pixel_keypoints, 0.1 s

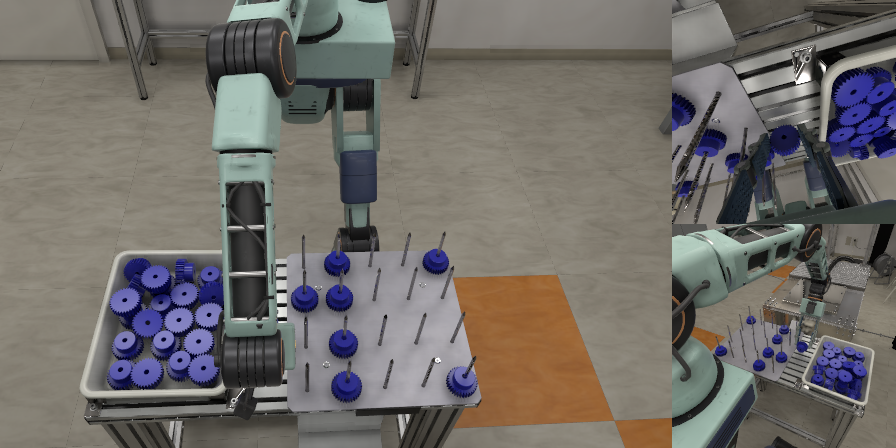R -115 189 909, -7 12 99, -100 2 -7, 49. Base. Camera 871, 4 -64 -76

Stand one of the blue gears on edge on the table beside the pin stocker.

R426679502448667501412669502 B500500500
